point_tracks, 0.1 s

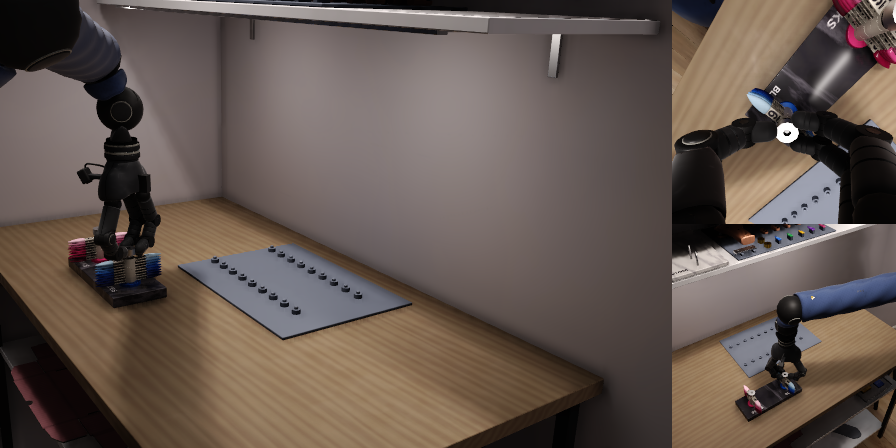R -375 56 1349, -3 96 29, 29 -27 92, 13, tips 0 -18 158, 15 17 159, -15 18 160. Base. Camera 534, 3 -96 -29
0: (123.1, 189.5, 1.315)
1: (121.3, 257.1, 1.334)
2: (131.3, 251.5, 1.365)
3: (0.000, -0.018, 0.158)
4: (0.015, 0.017, 0.159)
5: (-0.015, 0.018, 0.160)
base: (0.000, 0.000, 0.000)

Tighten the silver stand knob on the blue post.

0: (122.9, 189.7, 1.315)
1: (121.3, 255.8, 1.342)
2: (130.5, 253.1, 1.357)
3: (0.000, -0.015, 0.156)
4: (0.015, 0.014, 0.158)
5: (-0.015, 0.013, 0.158)
